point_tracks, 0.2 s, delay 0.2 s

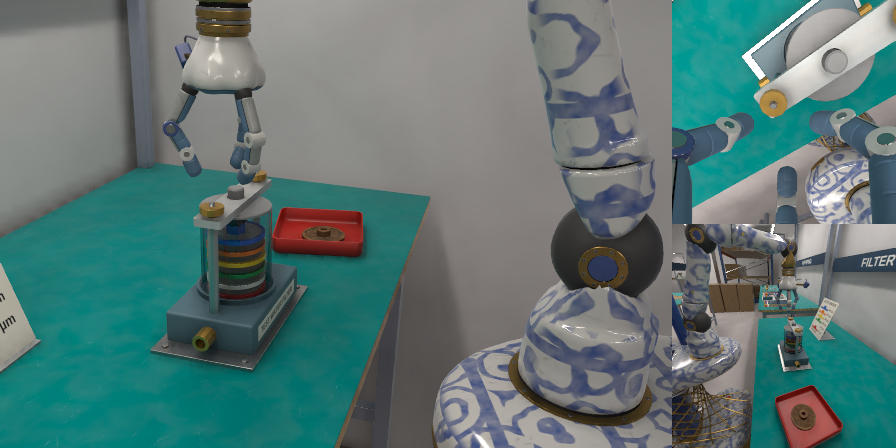R -130 -70 778, -5 93 36, 98 -2 19, 53, tips 0 -36 147, 31 14 146, -28 20 147. Base. Camera 475, 5 -93 -36
0: (223.4, 59.8, 0.734)
1: (193.2, 163.9, 0.771)
2: (256.3, 163.4, 0.785)
3: (0.000, -0.036, 0.147)
4: (0.031, 0.014, 0.146)
5: (-0.028, 0.020, 0.147)
base: (0.000, 0.000, 0.000)

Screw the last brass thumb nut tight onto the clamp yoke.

0: (249.5, 30.7, 0.717)
1: (210.5, 138.8, 0.752)
2: (288.6, 138.5, 0.769)
3: (0.000, -0.043, 0.147)
4: (0.037, 0.022, 0.147)
5: (-0.037, 0.022, 0.146)
